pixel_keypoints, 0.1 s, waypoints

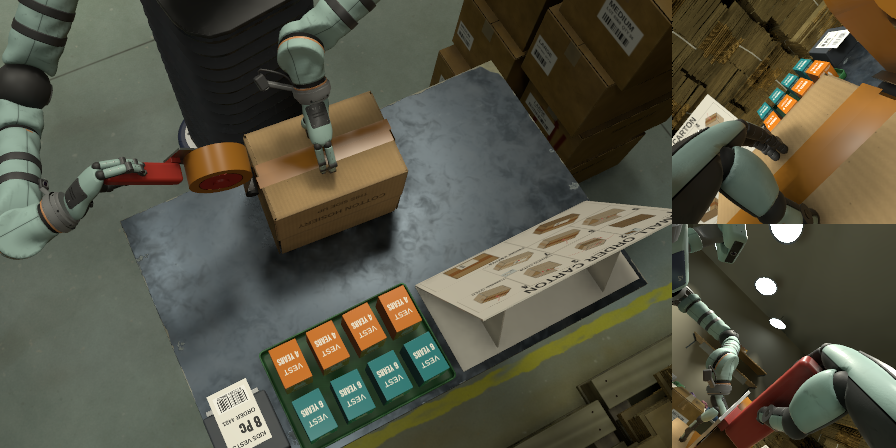R -314 -82 1049, 79 -24 56, 41 -47 -78, 16, tips 16 22 104, 16 51 104, 4 49 104. L -34 -134 1225, -2 39 92, -39 -85 35, 64, tips 11 -2 105, 18 -77 105, 3 -80 106. Base. Camera 2092, 2 -37 -93

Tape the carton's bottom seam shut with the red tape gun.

R227446503304426495306416505t501536484i501480490m500493496 L480341508472367506488419508t503498500i500500500m501497501 B500501500
